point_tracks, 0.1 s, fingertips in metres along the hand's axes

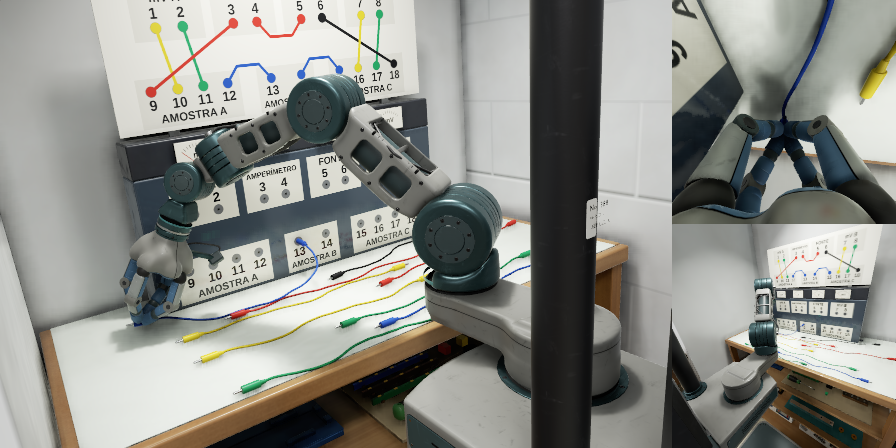R -352 162 1000, -39 90 19, -27 9 -96, 3, tips 0 -13 157, 12 0 157, 0 9 156, -9 0 155. Base. Camera 441, -10 -95 -28
0: (162.7, 253.4, 0.978)
1: (145.0, 310.8, 1.012)
2: (137.2, 313.9, 0.989)
3 thumb: (0.000, -0.013, 0.157)
4 index: (0.012, 0.000, 0.157)
5 middle: (0.000, 0.009, 0.156)
6 ring: (-0.009, 0.000, 0.155)
base: (0.000, 0.000, 0.000)

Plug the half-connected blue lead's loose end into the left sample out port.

0: (166.5, 242.3, 0.974)
1: (149.0, 300.2, 1.008)
2: (141.8, 302.6, 0.989)
3 thumb: (0.000, -0.003, 0.151)
4 index: (-0.005, 0.000, 0.148)
5 middle: (0.000, -0.004, 0.147)
6 ring: (0.003, 0.000, 0.148)
